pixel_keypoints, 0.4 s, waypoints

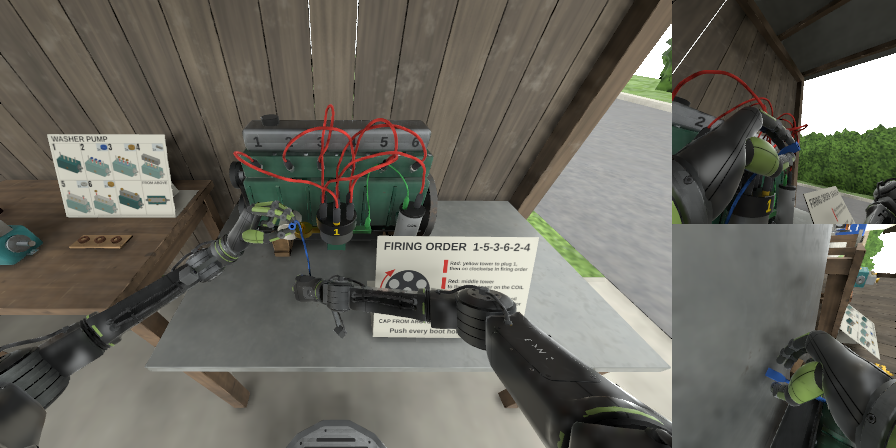R -83 204 745, 3 -2 100, -98 19 3, 29, tips 15 24 125, 24 68 125, 6 69 126, -10 40 66, -22 39 59. L -102 0 482, 100 3 0, -2 98 19, 9, tips 15 -34 124, 25 -57 126, 6 -58 125, -10 -42 56, -22 -41 51. Base. Head 0 41. Camera 677, 0 -75 -66

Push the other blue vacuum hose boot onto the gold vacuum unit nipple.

R472598532483583530467589524t500500500m500500500r500500500l500500500 L397496499452505498452492501t502483494i498510496m500507497r500500500l500500500 B500500500
